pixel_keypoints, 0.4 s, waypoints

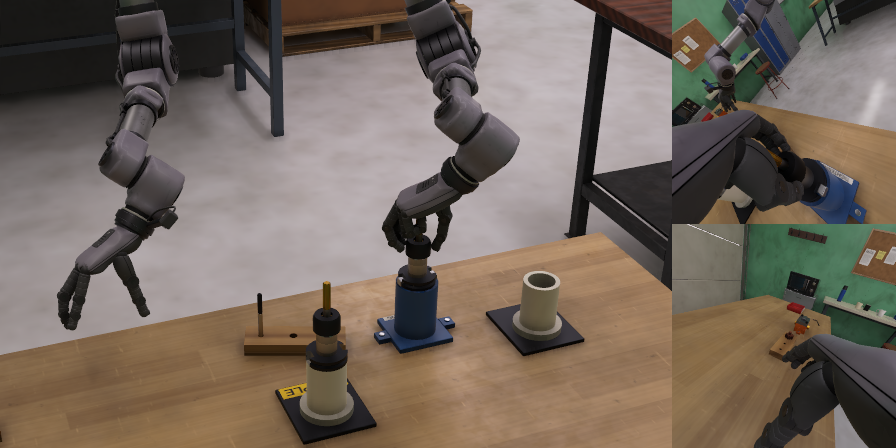R -359 144 1760, 7 99 13, -89 12 -43, 96, tips 15 -12 123, 26 105 124, 5 106 125, -16 106 122, -40 102 103. L 137 31 1851, -1 87 48, 99 8 -14, 42, tips 18 -19 124, 23 -75 125, 5 -76 125, -12 -43 56, -28 -40 51. Camera 1112, 0 -87 -49

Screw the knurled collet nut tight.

R265522500308626500236643500 L585424498603523499562519498t497504500i500496500m500497500r500503509l500502507
